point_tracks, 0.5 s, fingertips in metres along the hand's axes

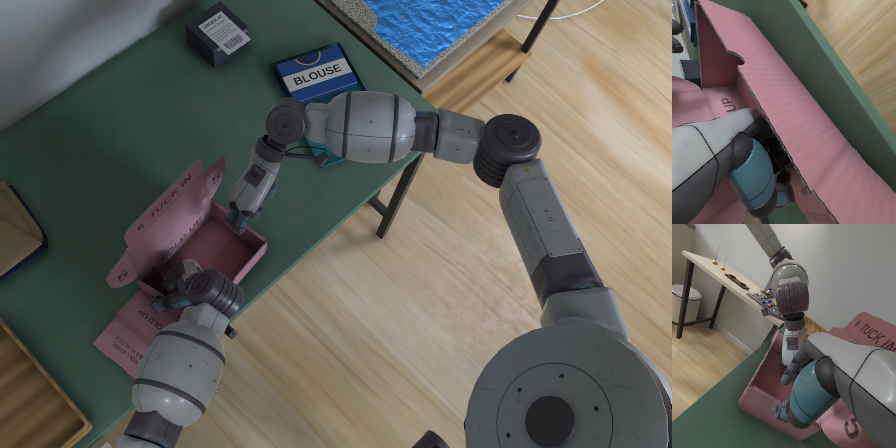R -193 -10 1508, -21 51 83, -56 63 -53, 15, tips 21 33 153, 23 83 155, 8 55 93. L -396 155 1519, -85 33 40, -13 62 -78, 1, tips 23 -37 136, 29 -60 131, 9 -56 79. Base. Camera 1509, 11 -39 -91
0: (253.2, 188.2, 1.408)
1: (252.0, 213.5, 1.518)
2: (241.8, 223.7, 1.499)
3 thumb: (0.021, 0.033, 0.153)
4 index: (0.023, 0.083, 0.155)
5 middle: (0.008, 0.055, 0.093)
10: (197.9, 276.9, 1.471)
11: (154.5, 296.5, 1.511)
12: (157.6, 289.9, 1.527)
13 thumb: (0.023, -0.037, 0.136)
14 index: (0.029, -0.060, 0.131)
15 middle: (0.009, -0.056, 0.079)
base: (0.000, 0.000, 0.000)

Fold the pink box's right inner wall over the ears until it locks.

0: (244.8, 193.5, 1.402)
1: (244.6, 218.5, 1.510)
2: (235.8, 225.0, 1.498)
3 thumb: (0.021, 0.038, 0.153)
4 index: (0.024, 0.074, 0.155)
5 middle: (0.008, 0.055, 0.094)
10: (198.4, 276.8, 1.470)
11: (154.1, 297.1, 1.507)
12: (157.5, 290.3, 1.525)
13 thumb: (0.023, -0.036, 0.136)
14 index: (0.029, -0.061, 0.131)
15 middle: (0.009, -0.056, 0.078)
